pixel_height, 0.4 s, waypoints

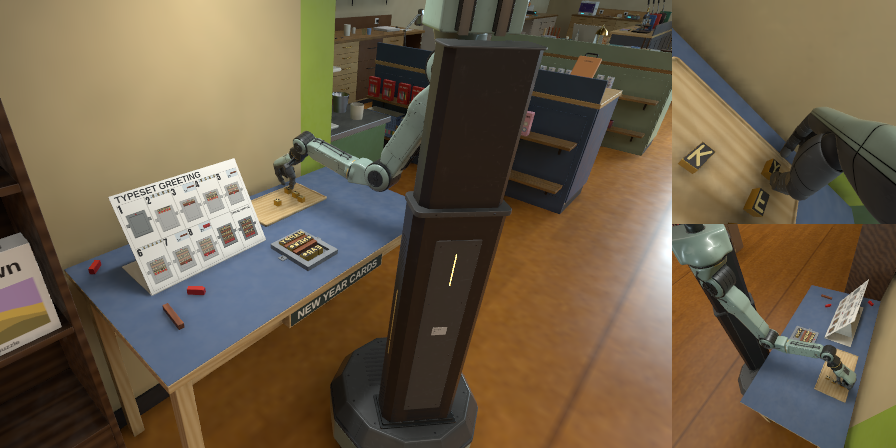R -172 787 1624, 11 98 18, -75 -4 66, 15, tips 19 33 149, 20 81 150, 8 52 89, -14 49 80. Base. Camera 835, 2 51 86, 100 -4 0

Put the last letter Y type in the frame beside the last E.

R286186031500500500502t500499500i500499500m500500501r500500500 B500500500
